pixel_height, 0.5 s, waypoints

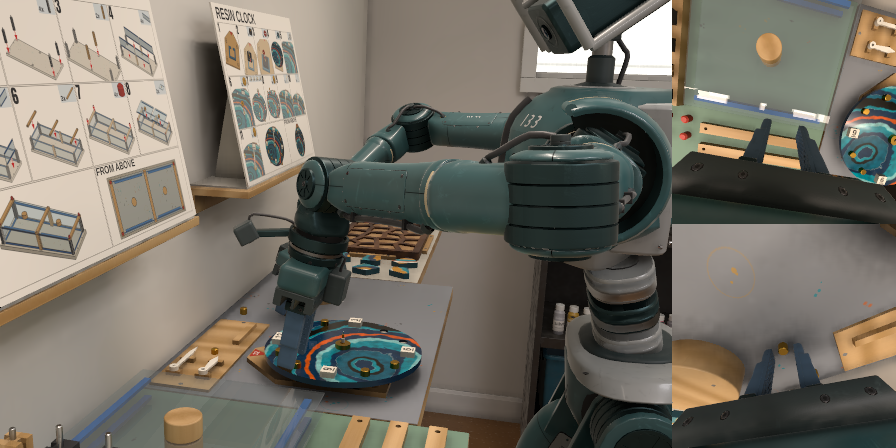R -84 460 1302, -27 95 15, -47 0 -88, 28. L -44 341 802, -20 98 5, 25 0 97, 35. Base. Camera 482, 1 22 97, 100 -2 0

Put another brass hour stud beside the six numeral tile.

R286304020500500500472 L292349141 B500500500
